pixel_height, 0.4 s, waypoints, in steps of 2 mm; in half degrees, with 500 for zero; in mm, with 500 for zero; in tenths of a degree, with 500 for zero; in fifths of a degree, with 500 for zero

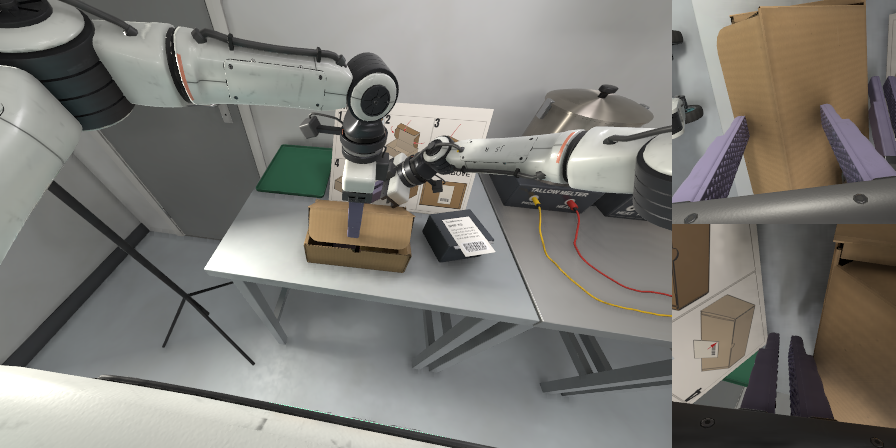R 67 446 483, -59 75 30, -26 17 -95, 11. L 42 356 334, 1 100 9, 14 -9 99, 75. Base. Head 9 49. Camera 1369, 0 75 66, 100 0 0

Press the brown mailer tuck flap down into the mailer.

R357201460500500500501 L355214501501500500499 B501500500
